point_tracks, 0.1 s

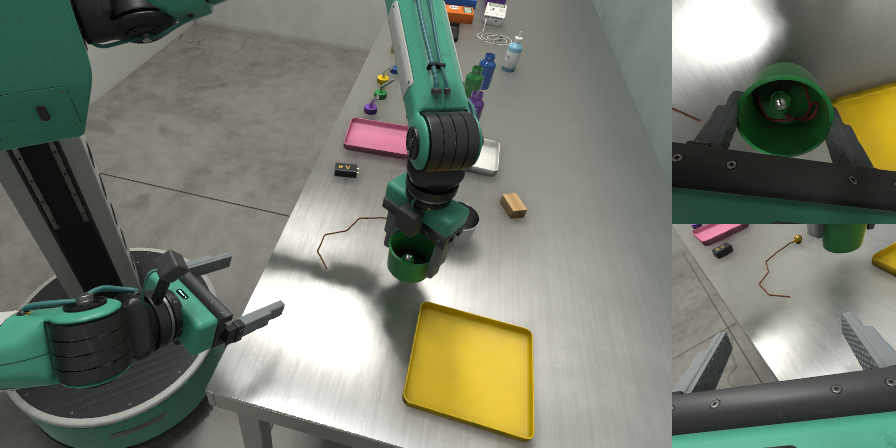R -122 84 627, 62 -18 76, 72 52 -46, 104. L 117 46 707, -7 71 71, 70 54 -47, 73. Camera 597, 6 -71 -71
0: (167.9, 312.4, 0.535)
1: (219.3, 258.9, 0.656)
2: (276.2, 311.4, 0.598)
10: (427.1, 194.5, 0.622)
11: (434.4, 270.2, 0.685)
12: (387.7, 235.8, 0.729)

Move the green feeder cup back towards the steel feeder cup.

0: (168.0, 312.5, 0.535)
1: (219.4, 259.0, 0.656)
2: (276.2, 311.5, 0.598)
10: (461.0, 194.6, 0.629)
11: (463.6, 268.0, 0.693)
12: (419.4, 237.1, 0.734)
